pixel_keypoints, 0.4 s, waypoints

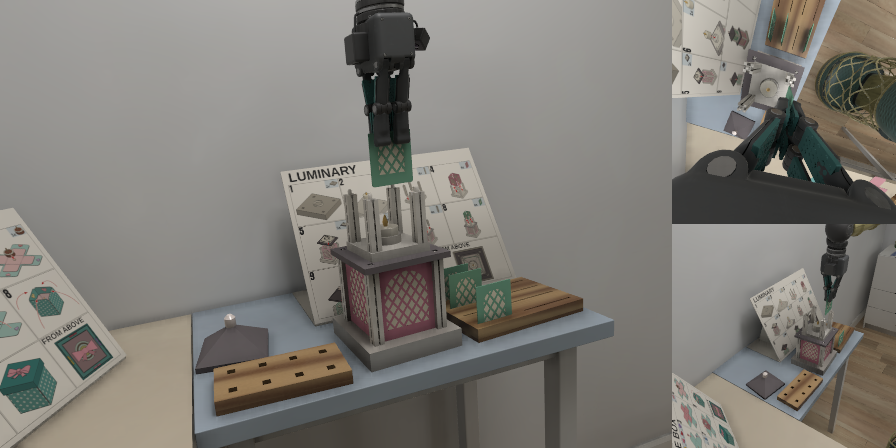R 74 -126 641, 10 97 20, 36 16 -92, 1. Camera 335, -10 -97 -20

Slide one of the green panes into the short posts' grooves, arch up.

R546243504550378500555378507
